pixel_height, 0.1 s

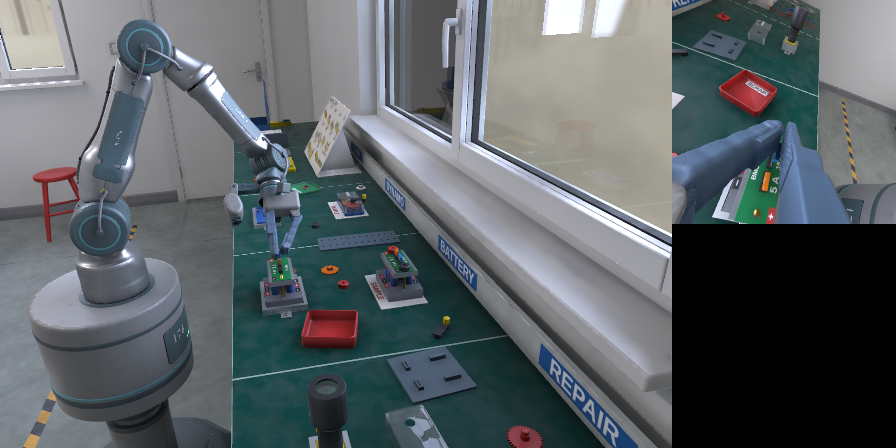R -154 492 1012, 11 63 -77, -98 -7 -19, 4. Base. Camera 629, -2 39 92, 100 5 0

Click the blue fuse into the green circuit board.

R278256123501500500496 B500500500
